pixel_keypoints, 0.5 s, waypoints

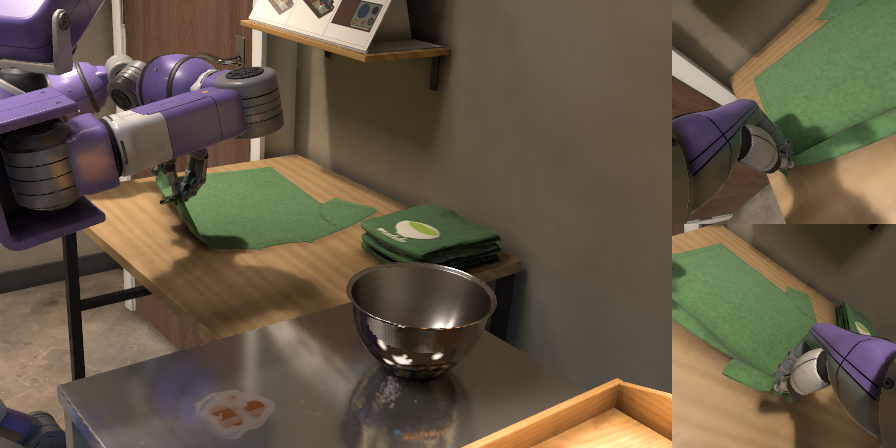R -289 -61 1587, -14 94 32, 87 -3 49, 0, tips 15 41 125, 22 53 126, 6 52 126, -12 47 122. L -385 -126 1886, -18 94 29, -86 -1 -50, 0, tips 15 -40 125, 22 -53 126, 3 -51 126, -12 -46 122. Base. Camera 628, 5 -93 -36

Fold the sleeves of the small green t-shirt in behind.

R383335514370427511379428511t506546472i496472485m499486492r500500500 L344329505329406502337407502t507453472i496527485m502514492r500499500
